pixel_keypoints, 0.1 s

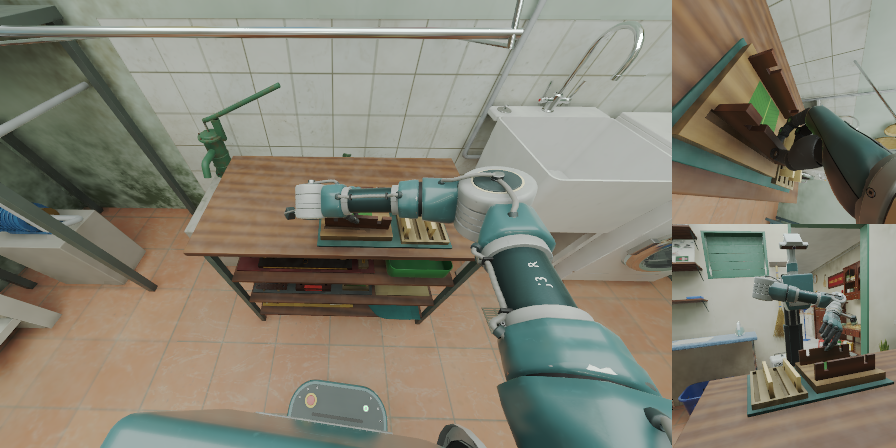R 65 -23 666, 57 54 62, 17 -81 56, 0, tips 21 36 126, 23 58 123, 5 34 76, -9 33 68, -19 34 61. Base. Camera 595, 0 -62 -78

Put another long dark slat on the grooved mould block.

R498452508520493507521485507t502513496i498491496m500500500r500500500l500500500 B500500500
